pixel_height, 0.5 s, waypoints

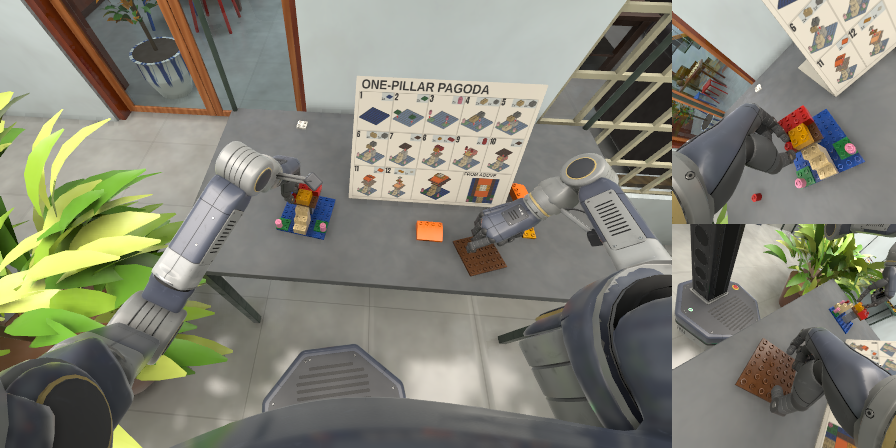R 355 609 295, 0 100 0, -97 0 -25, 36, tips 15 11 112, 15 82 113, 6 44 75, -10 40 66, -21 39 59. L -104 547 409, 0 100 0, -22 0 -98, 7, tips 16 -31 124, 16 -61 125, 7 -45 63, -10 -43 56, -22 -42 51. Base. Camera 644, 0 86 51, 100 0 0

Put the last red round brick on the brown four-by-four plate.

R484247035500500499501t500500500i501500500m500500499r500499499l500500500 L282189110500500500502t499502500i499498500m500501506r500502506l501502504 B501500500
